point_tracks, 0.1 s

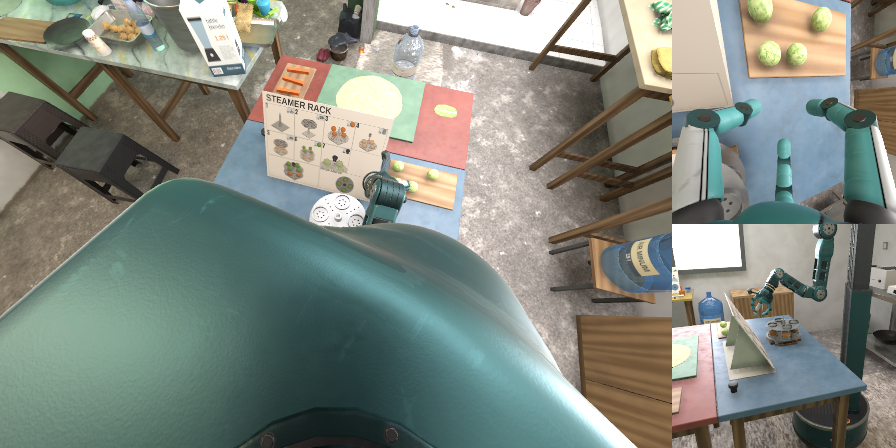R 178 -93 743, 47 7 88, 65 64 -41, 61, tips 0 -39 152, 33 19 152, -34 20 152. Base. Head 37 70. Camera 793, 0 -35 -94
0: (378.4, 186.5, 0.638)
1: (380.7, 187.2, 0.760)
2: (399.3, 202.0, 0.727)
3: (0.000, -0.039, 0.152)
4: (0.033, 0.019, 0.152)
5: (-0.034, 0.020, 0.152)
base: (0.000, 0.000, 0.000)
head: (0.651, 1.217)

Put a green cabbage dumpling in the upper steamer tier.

0: (386.9, 183.9, 0.666)
1: (392.7, 181.4, 0.781)
2: (411.3, 195.0, 0.744)
